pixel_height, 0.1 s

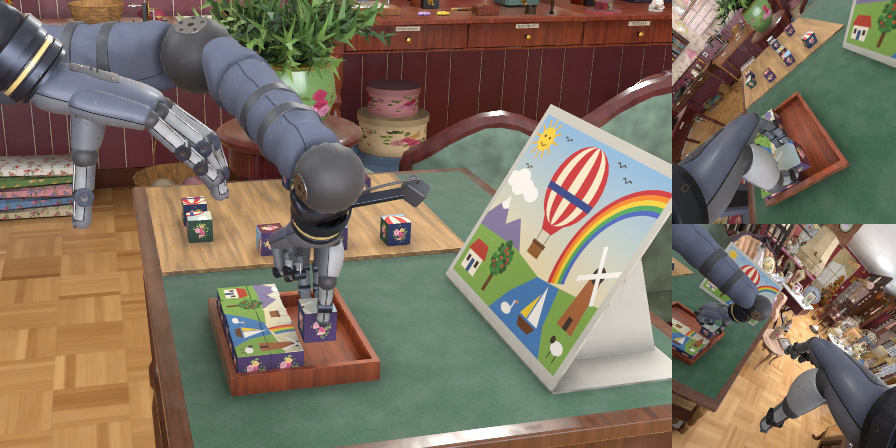R -159 265 773, 20 98 5, 95 -21 24, 96, tips 15 -12 123, 21 106 124, 4 106 125, -13 107 122, -28 104 102. L -15 486 1030, -1 100 1, 25 1 -97, 36, tips 15 -21 125, 23 -71 125, 6 -72 125, -10 -42 56, -22 -42 51. Camera 578, 1 35 94, 100 -2 0

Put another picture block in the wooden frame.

R148197313t500500500 L317306089498500499485t500490498i499505499m500506498r500500500l500500500
